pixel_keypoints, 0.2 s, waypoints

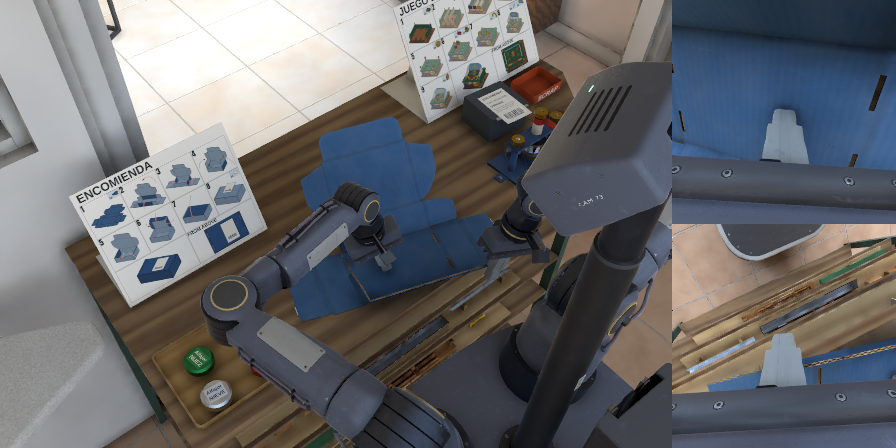R 318 100 1371, -21 71 67, -91 10 -39, 0. L 104 85 1423, 30 55 78, -89 45 2, 0. Base. Camera 1150, -3 -65 -76

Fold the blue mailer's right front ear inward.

R677511501658571501650573501 L533514502543562502552556502
